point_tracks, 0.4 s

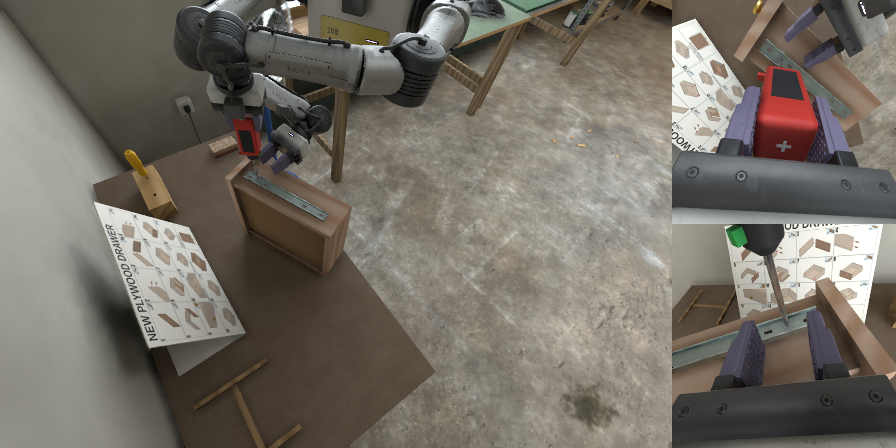R -173 -161 808, -68 70 -24, -73 -61 31, 40. L -191 -219 654, -7 37 92, 100 6 5, 42. Base. Camera 1700, 5 -53 -85
0: (301.2, 132.7, 0.837)
1: (276.7, 167.8, 0.799)
2: (261.3, 155.2, 0.817)
10: (231.5, 72.5, 0.543)
11: (259.7, 120.4, 0.655)
12: (230.1, 118.1, 0.652)
base: (0.000, 0.000, 0.000)

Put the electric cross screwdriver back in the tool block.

0: (301.1, 132.8, 0.836)
1: (276.6, 167.9, 0.798)
2: (261.2, 155.3, 0.817)
10: (229.5, 64.7, 0.531)
11: (256.4, 114.8, 0.643)
12: (231.0, 112.8, 0.641)
